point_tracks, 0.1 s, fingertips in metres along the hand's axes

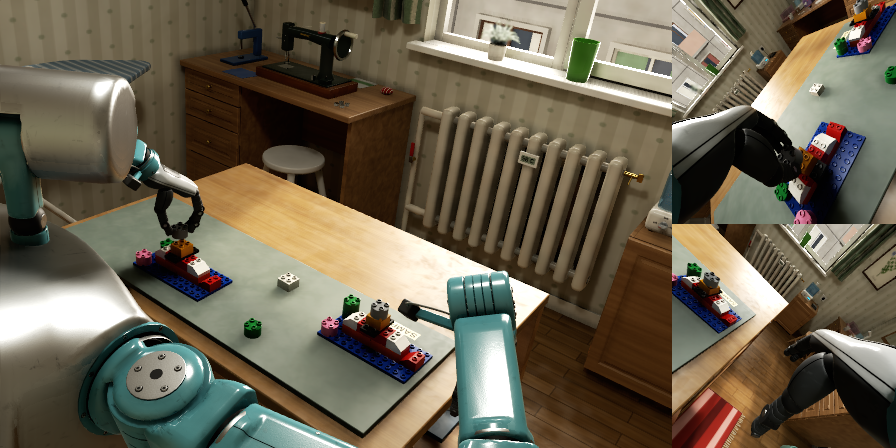R 193 220 883, -9 88 47, 61 -32 73, 96, tips 15 -12 123, 21 106 124, 4 106 125. L -310 6 1274, -9 88 47, -85 18 -50, 25, tips 15 -27 124, 22 -67 125, 4 -67 125. Camera 750, 9 -88 -47
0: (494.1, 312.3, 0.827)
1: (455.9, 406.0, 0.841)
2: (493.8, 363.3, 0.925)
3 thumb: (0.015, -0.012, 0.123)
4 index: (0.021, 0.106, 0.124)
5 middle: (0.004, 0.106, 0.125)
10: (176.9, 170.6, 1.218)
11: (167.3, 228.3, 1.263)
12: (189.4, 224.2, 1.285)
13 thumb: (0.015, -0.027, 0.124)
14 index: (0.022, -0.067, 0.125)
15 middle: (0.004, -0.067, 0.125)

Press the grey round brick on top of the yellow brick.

0: (494.1, 312.4, 0.827)
1: (455.9, 406.0, 0.841)
2: (493.8, 363.4, 0.925)
10: (179.2, 175.6, 1.220)
11: (173.1, 232.3, 1.269)
12: (188.0, 229.5, 1.284)
13 thumb: (0.016, -0.037, 0.121)
14 index: (0.021, -0.061, 0.123)
15 middle: (0.004, -0.063, 0.124)
